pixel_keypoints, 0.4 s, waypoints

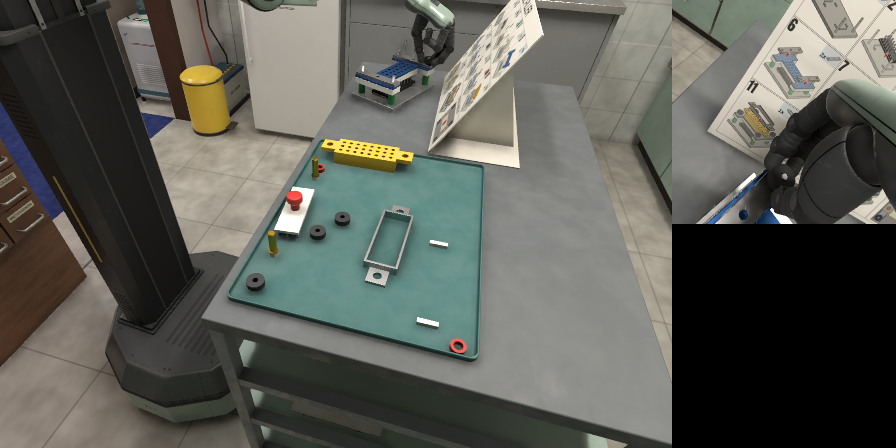R 248 -444 1081, -2 73 68, 94 24 -23, 14, tips 11 37 147, 32 67 149, 8 73 151, -13 50 69. Camera 1370, 1 -74 -68

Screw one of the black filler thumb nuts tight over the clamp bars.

R599175499589247500595251498t520534487i495484494m499475487r500501498
